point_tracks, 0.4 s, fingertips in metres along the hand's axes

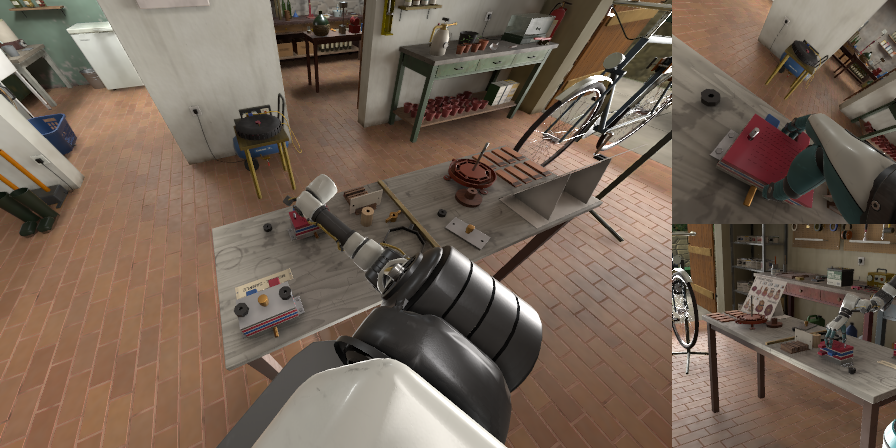R -99 -40 883, -2 66 75, -39 -69 61, 84, tips 15 -2 125, 24 97 126, 6 97 125, -10 43 56, -22 42 51. Base. Head -50 49. Camera 729, 0 -66 -75
0: (306.8, 188.3, 0.793)
1: (313.8, 221.9, 0.851)
2: (304.9, 203.9, 0.914)
3 thumb: (0.015, -0.002, 0.125)
4 index: (0.024, 0.097, 0.126)
5 middle: (0.006, 0.097, 0.125)
6 ring: (-0.010, 0.043, 0.056)
7 little: (-0.022, 0.042, 0.051)
base: (0.000, 0.000, 0.000)
head: (-0.877, 0.850)

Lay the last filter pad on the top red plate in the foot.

0: (306.5, 185.3, 0.782)
1: (314.1, 220.8, 0.837)
2: (304.1, 200.6, 0.907)
3 thumb: (0.015, -0.012, 0.123)
4 index: (0.024, 0.105, 0.125)
5 middle: (0.006, 0.107, 0.125)
6 ring: (-0.010, 0.039, 0.061)
7 little: (-0.021, 0.040, 0.057)
head: (-0.876, 0.850)
